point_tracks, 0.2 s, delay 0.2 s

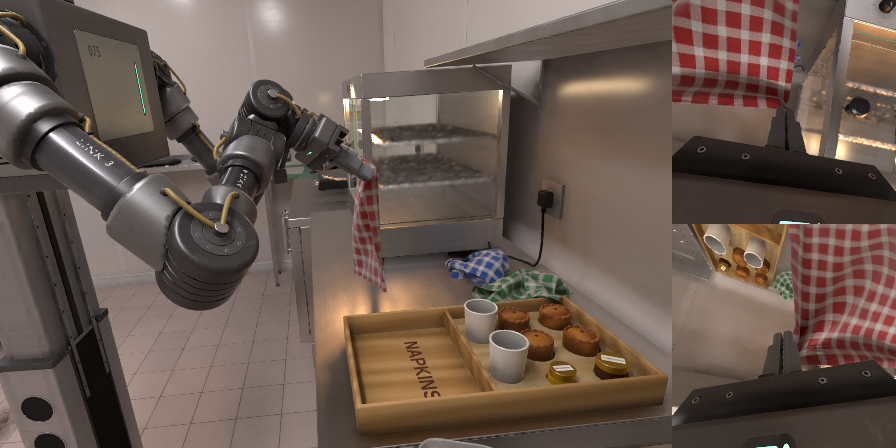R 52 -92 742, 83 48 28, -40 16 90, 2. L 38 -165 975, 85 49 16, -1 -29 96, 1. Base. Camera 456, -7 -95 -30
0: (307.7, 136.8, 0.708)
1: (366.7, 170.7, 0.732)
2: (361.2, 174.0, 0.752)
10: (307.2, 127.0, 0.955)
11: (350.6, 153.2, 0.985)
12: (351.0, 154.4, 0.964)
base: (0.000, 0.000, 0.000)

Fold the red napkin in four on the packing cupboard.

0: (312.5, 136.8, 0.718)
1: (370.7, 170.0, 0.742)
2: (364.7, 175.5, 0.757)
10: (310.9, 127.6, 0.961)
11: (353.7, 153.4, 0.993)
12: (354.4, 154.7, 0.971)
